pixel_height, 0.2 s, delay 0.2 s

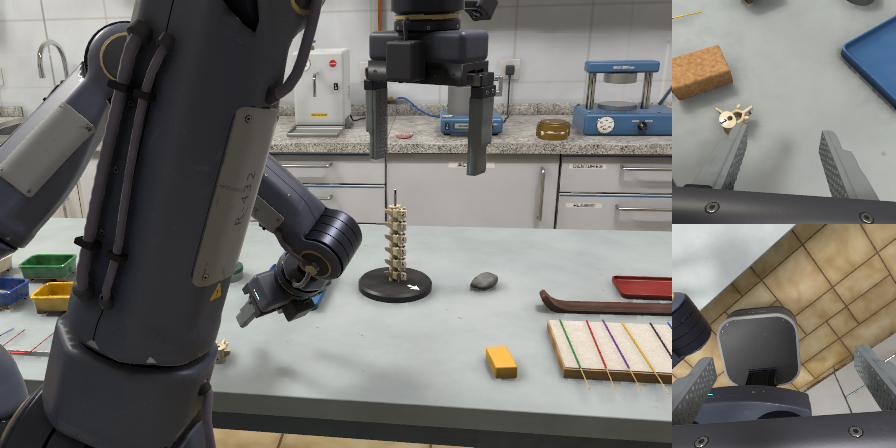R 87 142 639, 0 100 0, 74 0 -68, 110. L -122 427 866, -47 68 56, 77 0 64, 57. Camera 506, -1 32 95, 100 3 0

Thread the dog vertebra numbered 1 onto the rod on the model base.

R424153365500500500500 L242311084500534500500
